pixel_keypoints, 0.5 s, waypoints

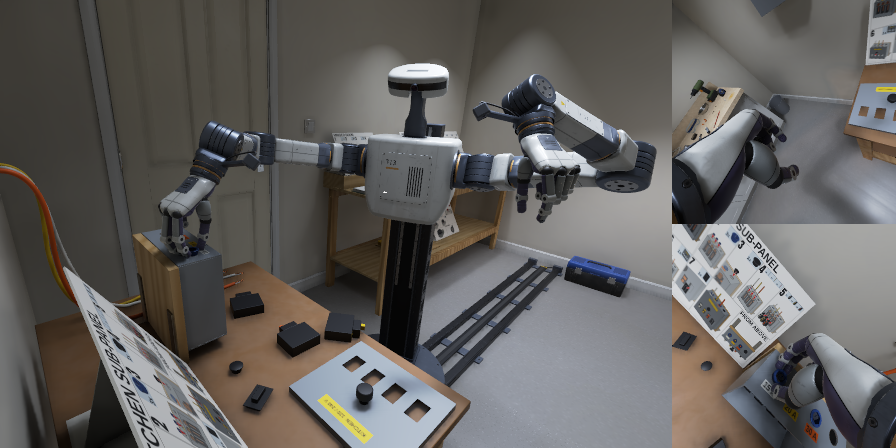R -285 46 663, -5 95 32, -51 25 -82, 21, tips 15 27 124, 24 63 125, 6 63 126, -10 41 59, -22 41 53. L 361 -25 621, -4 95 32, -8 -32 94, 26, tips 15 -19 125, 15 -75 125, 6 -43 74, -10 -40 66, -22 -39 59. Base. Camera 497, 4 -95 -32

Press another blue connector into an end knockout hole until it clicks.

R350444500366528507343539493t500495500i500506500m500508500r500499501l500500501 L709379500685472504702485496t500500500i500500500m500500500r500500500l500500500 B500500500
